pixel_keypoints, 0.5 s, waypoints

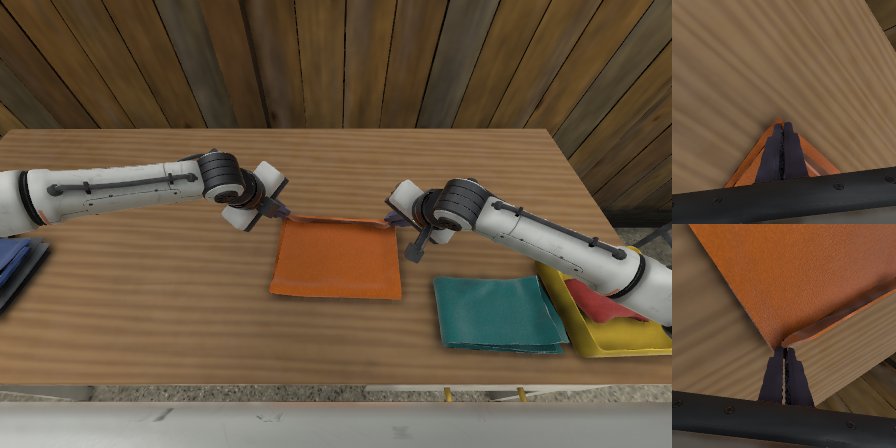R 131 -12 673, -19 6 98, -76 -64 -11, 4. L -126 -28 685, 18 16 97, 62 -79 1, 3. Base. Head 0 55. Camera 1351, 0 -58 -82

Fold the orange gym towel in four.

R580498476559506479553499480 L422477476447488480443496480 B523500500
